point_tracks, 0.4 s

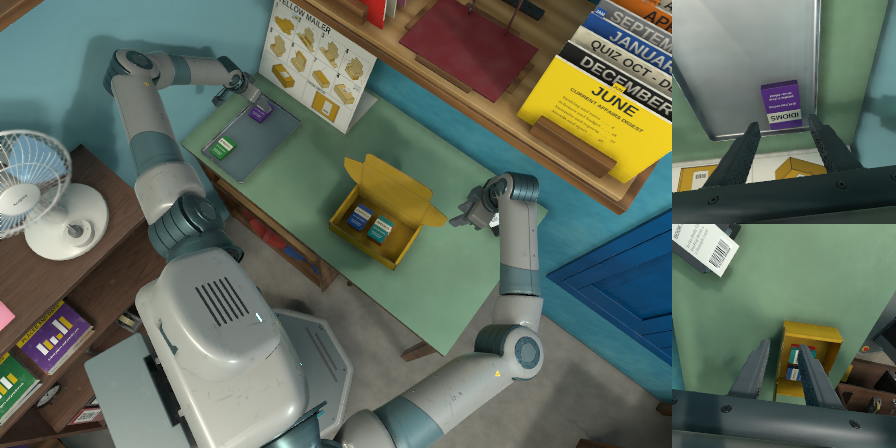R 333 -23 1197, -22 20 96, -57 77 -29, 40. L -269 -424 1541, 20 7 98, -80 -57 21, 68. Base. Camera 1369, 0 -35 -94
0: (481.7, 203.9, 1.082)
1: (463.5, 206.0, 1.205)
2: (452.6, 222.9, 1.188)
10: (244.1, 88.7, 1.424)
11: (248.4, 95.0, 1.551)
12: (267.6, 107.9, 1.532)
base: (0.000, 0.000, 0.000)

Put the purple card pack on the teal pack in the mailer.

0: (481.7, 203.7, 1.083)
1: (463.5, 205.9, 1.206)
2: (452.6, 222.7, 1.189)
10: (246.7, 97.6, 1.469)
11: (250.5, 103.0, 1.595)
12: (269.3, 115.5, 1.577)
base: (0.000, 0.000, 0.001)
